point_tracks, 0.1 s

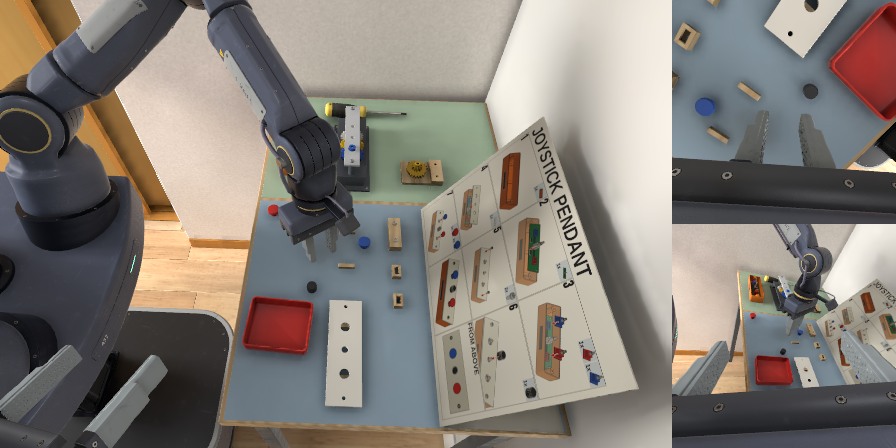R -214 132 395, 35 -54 77, 90 -5 -44, 110. L -26 45 750, 5 66 75, -86 41 -30, 30. Base. Camera 1524, 1 -57 -82
0: (-25.4, 500.1, 0.303)
1: (61.0, 359.4, 0.424)
2: (153.6, 373.0, 0.366)
10: (314.3, 200.8, 0.660)
11: (307.8, 254.6, 0.743)
12: (332.4, 242.5, 0.758)
base: (0.000, 0.000, 0.000)

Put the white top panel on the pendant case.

0: (-25.2, 500.6, 0.303)
1: (61.1, 359.8, 0.424)
2: (153.7, 373.3, 0.366)
10: (324.5, 230.6, 0.628)
11: (313.1, 279.7, 0.715)
12: (340.8, 270.7, 0.725)
